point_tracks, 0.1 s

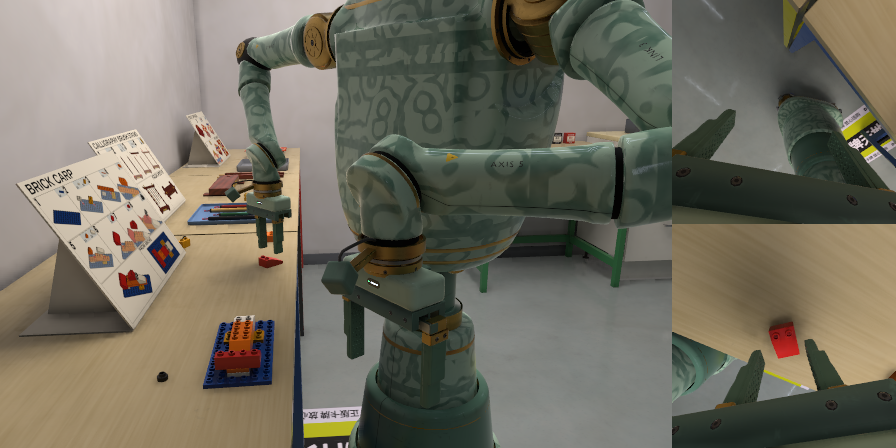R -153 50 1197, 1 96 27, -69 -18 70, 49. L 59 159 564, 2 96 26, -59 -20 78, 110. Base. Camera 410, -2 -96 -26
0: (266.9, 194.1, 1.165)
1: (278.4, 247.6, 1.173)
2: (260.6, 241.4, 1.221)
10: (390.2, 264.5, 0.533)
11: (352.2, 344.4, 0.615)
12: (432.7, 394.7, 0.514)
base: (0.000, 0.000, 0.000)

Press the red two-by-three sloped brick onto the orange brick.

0: (266.8, 195.9, 1.165)
1: (278.4, 249.3, 1.173)
2: (260.6, 243.0, 1.221)
10: (390.4, 264.8, 0.532)
11: (352.3, 344.7, 0.615)
12: (432.8, 395.1, 0.513)
